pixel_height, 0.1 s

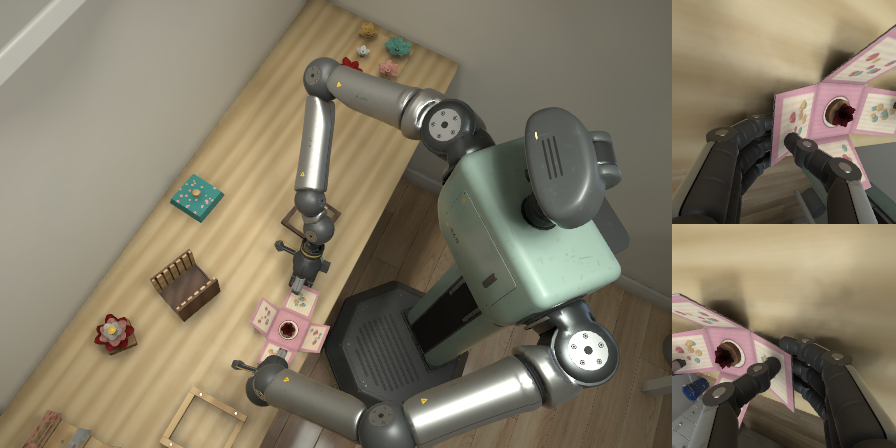R 76 1455 451, -14 93 -35, 34 38 86, 2, tips 0 -12 144, 23 5 146, 0 7 146, -23 7 146. L 26 1453 239, 14 93 35, 33 -37 87, 1, tips 0 9 144, 23 -10 146, 0 -9 146, -23 -10 146. Base. Camera 1494, 11 91 40, 99 -12 0

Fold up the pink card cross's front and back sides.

R297288050500500500498t500505498i500496498m500497498r500497499 L278361051500500500499t500494498i500502499m500504498r500502499 B500500500
